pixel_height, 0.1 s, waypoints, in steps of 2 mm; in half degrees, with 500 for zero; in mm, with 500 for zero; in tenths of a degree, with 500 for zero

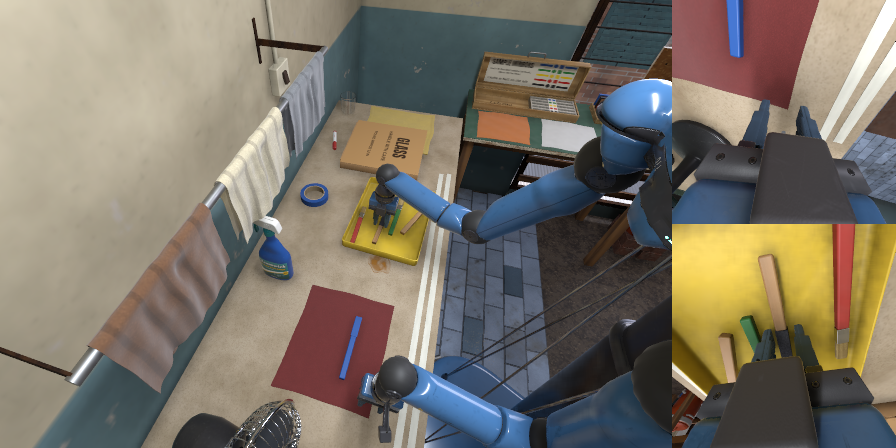R 158 978 875, 0 100 0, -93 0 36, 30. L 78 949 250, -17 98 5, 94 17 -28, 40. Base. Camera 1845, -1 75 66, 100 1 0

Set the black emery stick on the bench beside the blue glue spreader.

R380222430499499499500 L370402448 B500500500
